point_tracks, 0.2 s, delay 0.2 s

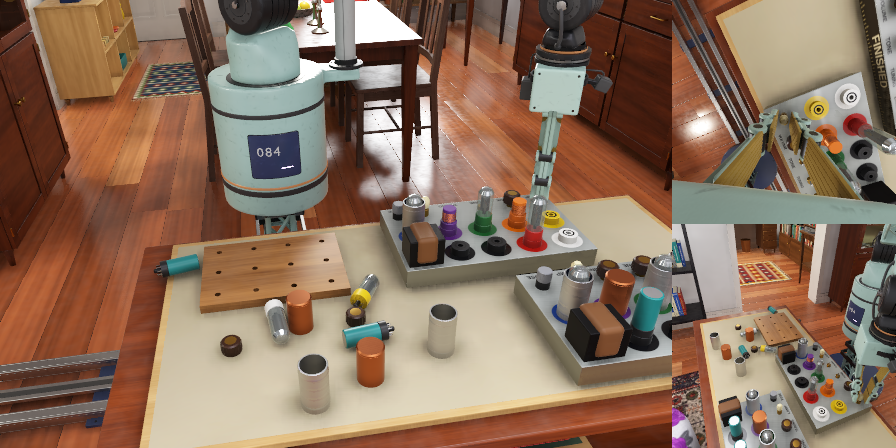R 399 -78 1117, 4 86 51, -36 49 -79, 24. Base. Camera 617, -3 -86 -52
0: (549.7, 124.8, 1.055)
1: (540.9, 178.2, 1.135)
2: (539.2, 188.1, 1.100)
base: (0.000, 0.000, 0.000)

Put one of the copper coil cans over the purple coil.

0: (549.8, 98.0, 1.021)
1: (540.3, 151.5, 1.114)
2: (539.1, 168.1, 1.053)
